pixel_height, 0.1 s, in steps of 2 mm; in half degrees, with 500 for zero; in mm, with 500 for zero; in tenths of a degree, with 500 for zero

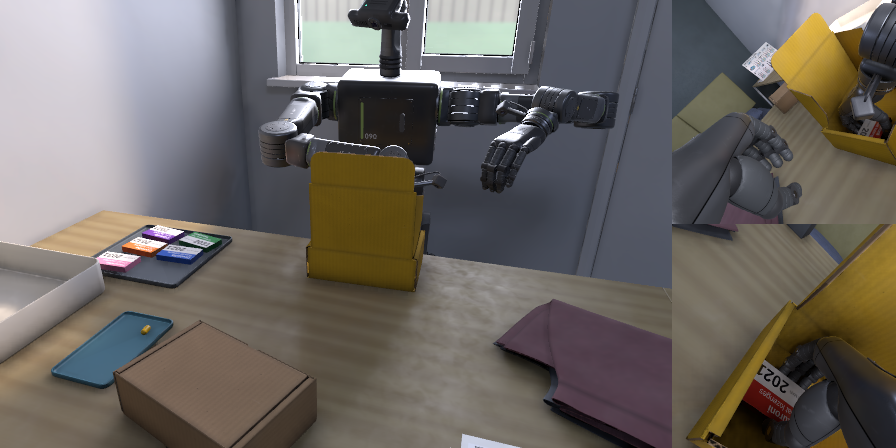R 125 501 936, 0 100 0, -21 0 -98, 51, tips 15 14 124, 21 80 126, 4 79 125, -13 78 122, -27 76 109. L 327 319 937, -26 94 -22, 72 34 60, 26, tips 15 -27 124, 21 -67 125, 4 -68 125, -12 -68 122, -28 -70 109. Base. Camera 1321, 0 40 92, 100 0 0

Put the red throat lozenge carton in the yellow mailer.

R391262410500500500486t499500500i500499500m500499500r500498500l500501500 L493184501500500500501t500500500i500500500m500501500r500500500l500500500 B500500500
